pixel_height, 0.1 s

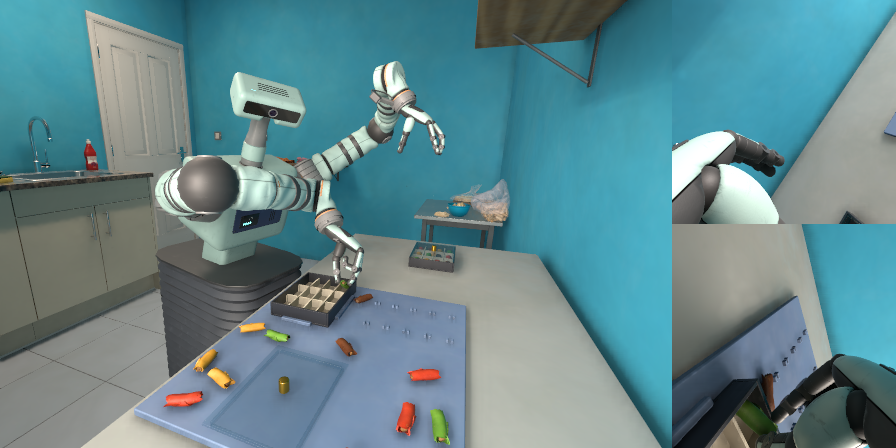R 22 279 649, -17 88 -43, 93 0 -36, 5, tips 13 27 105, 13 53 106, 6 37 57. L 209 11 847, 0 100 0, -82 0 57, 81, tips 13 10 103, 18 -89 104, 3 -90 105. Camera 329, 0 24 97, 100 -2 0

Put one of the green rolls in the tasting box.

R343278050500500500507t500494499i499505499m500500502 L418149318
